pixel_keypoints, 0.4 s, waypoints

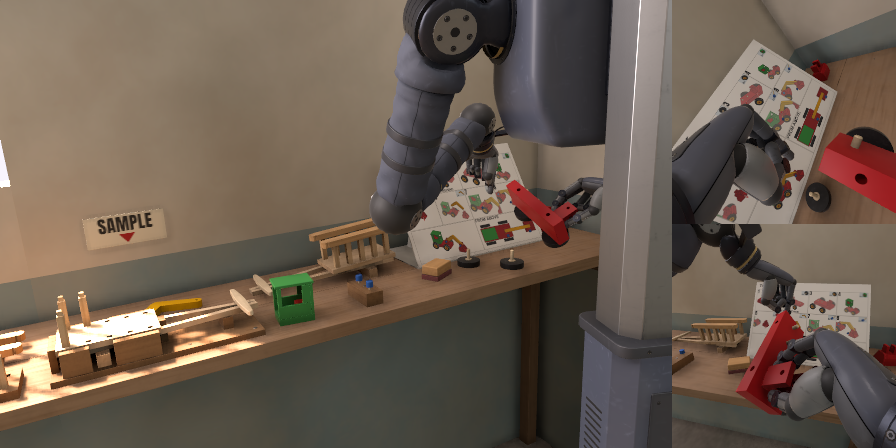R 484 -16 1135, -69 68 24, -31 -58 75, 24, tips 15 26 124, 25 65 125, 6 65 126, -10 43 56, -22 42 51. L 368 -83 1283, 12 91 39, -32 41 -85, 0, tips 21 -44 80, 17 -48 125, 6 -43 75, -10 -40 66, -22 -39 60. Base. Camera 443, -7 -97 -24

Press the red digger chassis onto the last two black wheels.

R756417503725492511716481498t502535486i497483494m500483492r500500500l500500500 L651375500t501500500i500500500m500500500r500500500l500500501 B500500500
